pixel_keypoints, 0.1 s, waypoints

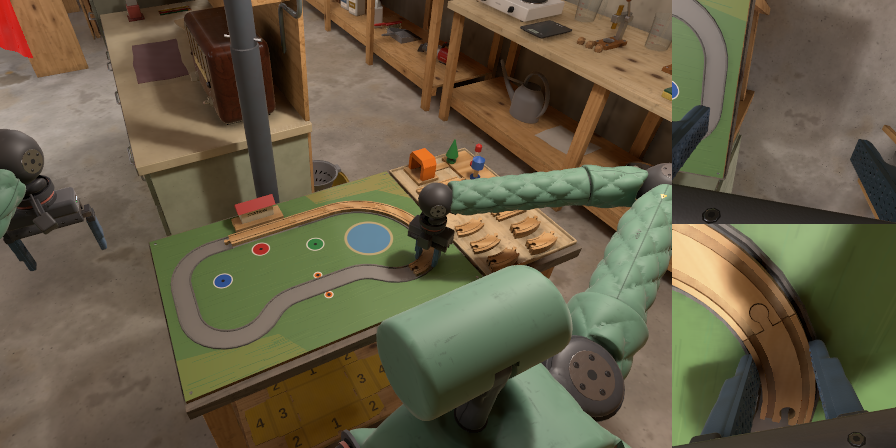R 251 94 1269, 2 73 68, 81 39 -44, 39. L -494 52 843, 2 73 68, -91 30 -30, 110. Base. Camera 965, -2 -73 -68

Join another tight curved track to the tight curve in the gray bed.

R594503503577543505601559499 L203465501193557501269524500 B500500500
